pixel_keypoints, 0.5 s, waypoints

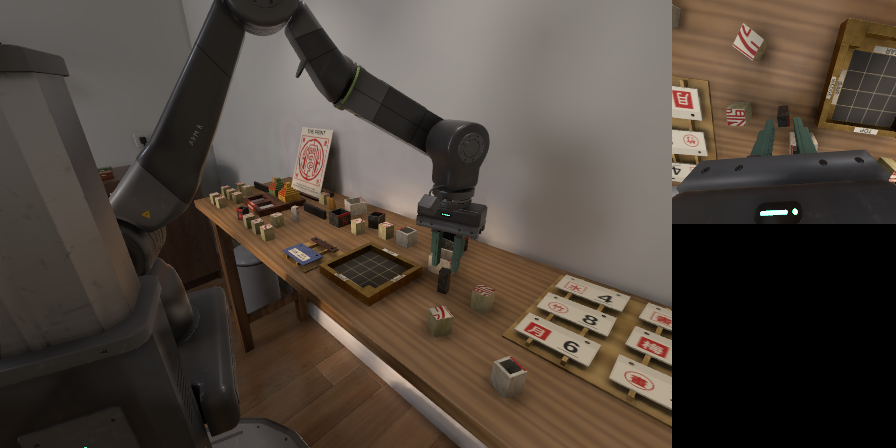R 213 73 608, 5 91 40, -78 -21 59, 27. Base. Camera 396, -6 -91 -41

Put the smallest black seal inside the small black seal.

R613482513619572513595560512 B500500500
